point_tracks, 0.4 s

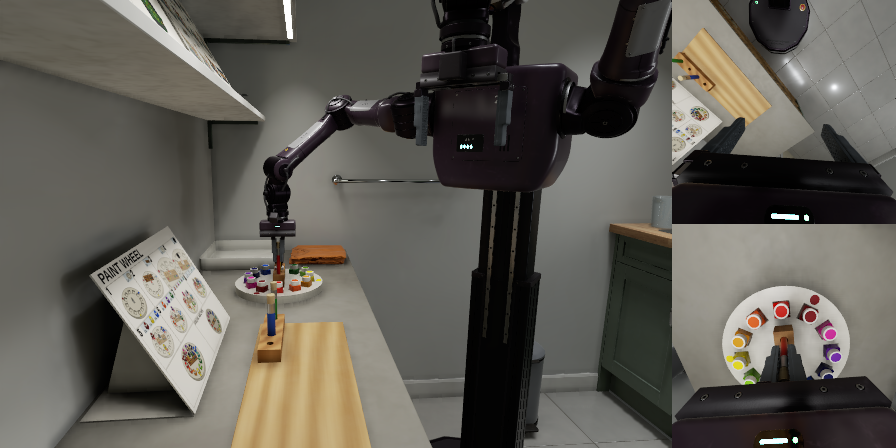R -184 108 1320, -1 98 18, -100 1 -10, 10. L 182 -128 612, -1 98 18, 78 12 -62, 110. Base. Camera 470, 1 -98 -18
0: (276.8, 219.8, 1.298)
1: (282.2, 256.6, 1.321)
2: (272.6, 256.8, 1.318)
10: (462.5, 51.2, 0.590)
11: (502.5, 136.3, 0.572)
12: (418.0, 137.1, 0.652)
base: (0.000, 0.000, 0.000)

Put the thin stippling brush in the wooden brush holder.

0: (276.8, 223.1, 1.300)
1: (280.6, 259.9, 1.322)
2: (274.3, 260.0, 1.320)
10: (462.6, 51.2, 0.591)
11: (502.5, 136.3, 0.572)
12: (418.0, 137.1, 0.652)
